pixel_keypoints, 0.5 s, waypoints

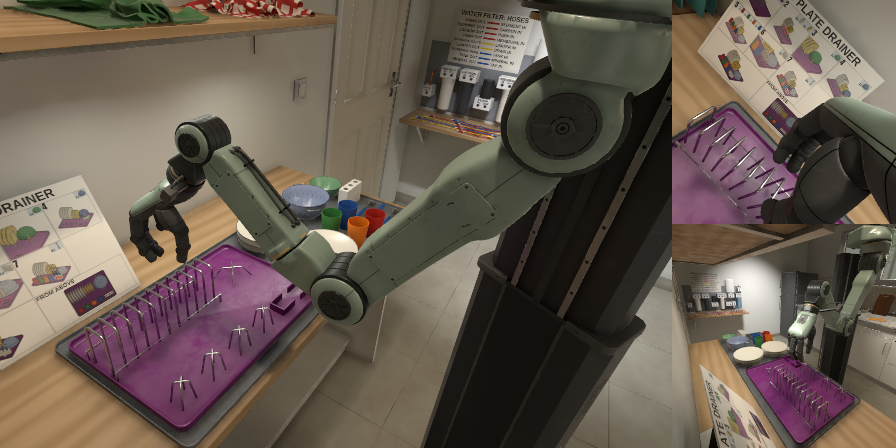R -330 57 813, 5 87 48, -95 -11 29, 42, tips 19 26 148, 31 86 150, 8 87 150, -14 48 80. Base. Camera 726, 9 -85 -52

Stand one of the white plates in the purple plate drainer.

R316459502346546500318539502t500500500i500500500m500500500r500500500 B500500419
